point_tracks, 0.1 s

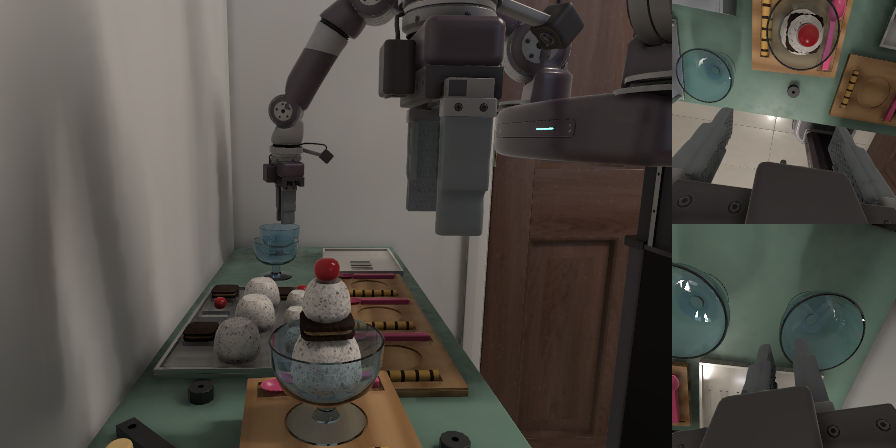R -109 -16 1033, -4 97 25, -42 -25 87, 21. L 77 -14 355, -1 98 18, -3 -18 98, 94. Base. Camera 272, 1 -98 -18
0: (285.1, 160.2, 1.002)
1: (287.6, 217.9, 1.015)
2: (281.5, 213.5, 1.051)
10: (446.7, 34.1, 0.334)
11: (421.7, 195.1, 0.411)
12: (460.3, 216.8, 0.299)
base: (0.000, 0.000, 0.000)

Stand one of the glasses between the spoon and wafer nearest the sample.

0: (285.7, 169.7, 1.006)
1: (288.3, 227.1, 1.019)
2: (282.1, 222.4, 1.055)
10: (446.1, 34.3, 0.334)
11: (421.3, 195.1, 0.411)
12: (459.7, 216.8, 0.299)
